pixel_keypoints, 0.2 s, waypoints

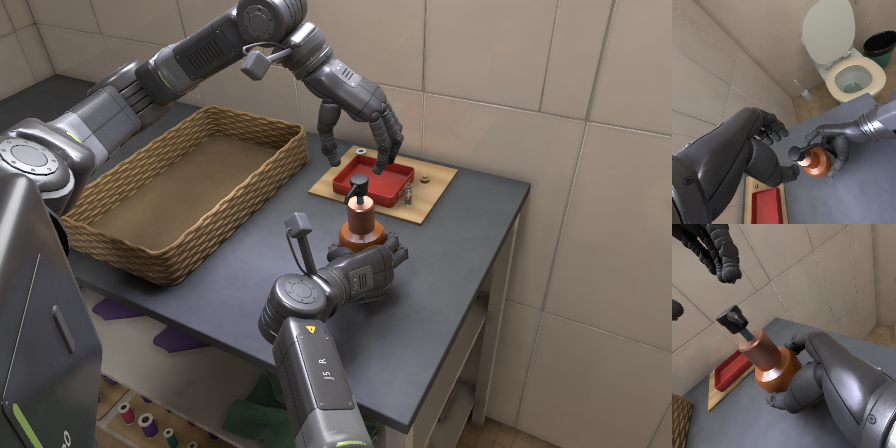R 40 34 879, -5 -24 97, 99 -11 2, 64, tips 17 9 124, 25 88 125, 7 89 125, -10 41 57, -22 40 52. L 29 -87 783, 7 77 63, -95 -15 29, 48, tips 15 -15 124, 21 -78 125, 4 -79 125, -12 -79 122, -28 -81 109. Base. Camera 1472, -7 -78 -63

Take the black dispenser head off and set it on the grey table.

R532571503503537503546530503t503547487i497474497m499473494r500500500l500501498 L515283500498400499541409501t499500500i500500500m500501500r500500500 B500500500
